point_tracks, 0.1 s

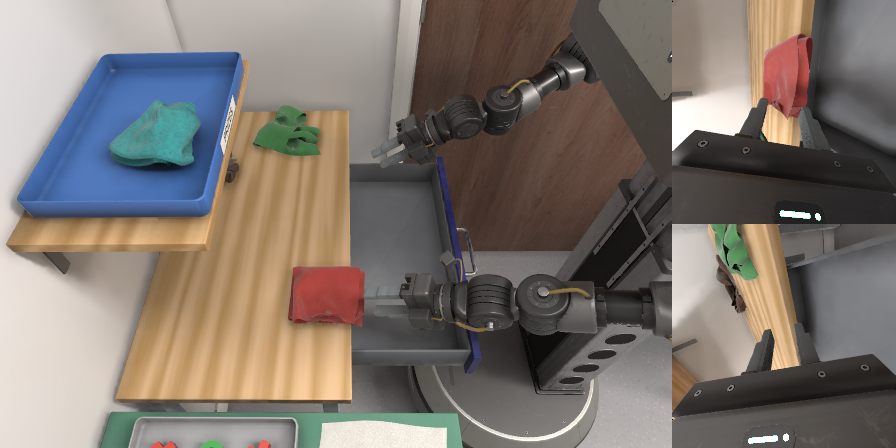R 108 -158 1056, -81 35 47, 59 51 63, 30. L 76 148 837, -87 9 49, 41 69 60, 44. Base. Camera 1557, -2 -61 -79
0: (425.6, 134.5, 1.000)
1: (374.6, 150.5, 1.041)
2: (385.6, 163.0, 1.072)
10: (437.1, 301.2, 0.779)
11: (380.8, 311.1, 0.857)
12: (368.8, 291.2, 0.818)
base: (0.000, 0.000, 0.000)

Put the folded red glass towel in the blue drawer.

0: (425.5, 134.5, 1.000)
1: (374.5, 150.6, 1.041)
2: (385.5, 163.1, 1.072)
10: (439.0, 298.2, 0.796)
11: (382.8, 308.6, 0.871)
12: (371.3, 290.4, 0.830)
